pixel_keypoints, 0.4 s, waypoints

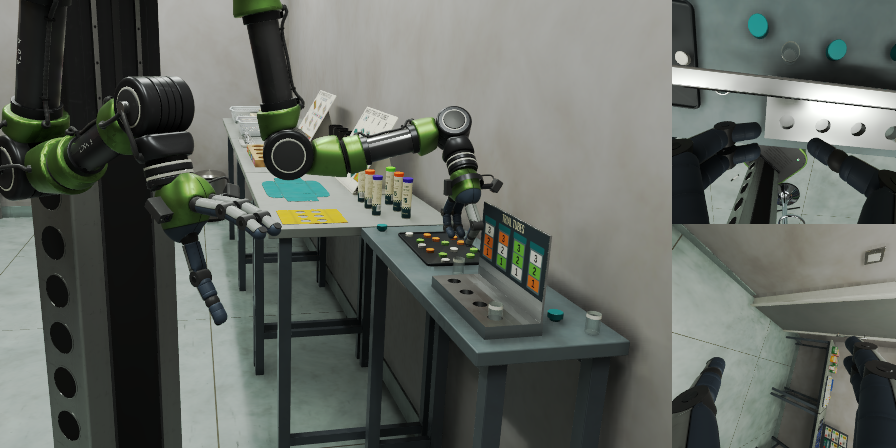R -113 56 771, 64 67 -38, 44 -72 -54, 126, tips 0 -75 146, 12 74 147, -12 74 147. L 260 37 1362, 1 97 26, 22 25 -94, 44, tips 0 31 129, 12 -30 131, -12 -30 130. Base. Camera 484, 3 -97 -26

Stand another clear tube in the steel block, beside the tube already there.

R347468500i500500500m500500500 L607439581617523583595515570t500500500i500499500m500500500 B500500500
